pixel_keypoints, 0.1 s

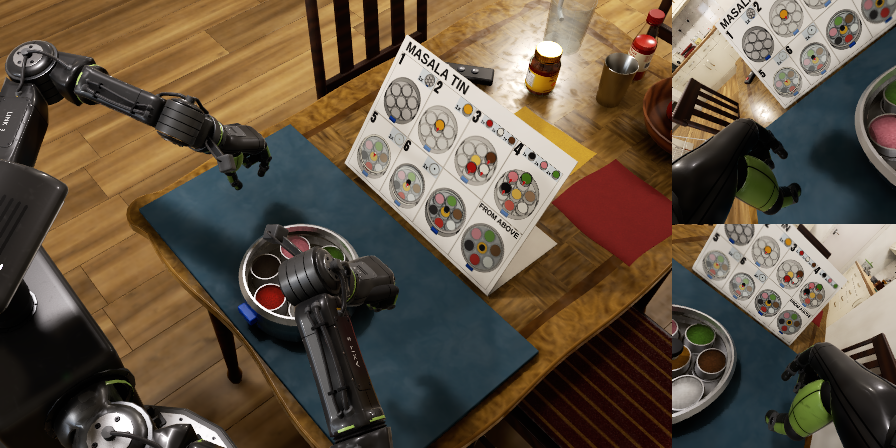R 38 124 1138, 0 61 80, 77 -51 39, 27, tips 15 18 124, 15 76 126, 6 43 74, -10 41 66, -22 39 59. L -161 -88 1381, 0 61 79, -78 49 -38, 21, tips 15 -21 124, 15 -72 126, 6 -43 74, -10 -40 66, -21 -39 59. Base. Camera 1158, 0 -61 -79

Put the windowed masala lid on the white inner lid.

R526552500512632499537604500t500499500i500501500m500500499r500500499l500500500 L407361500405437500422421500t500500500i500500500m500500500r500500499l501500500 B500500500
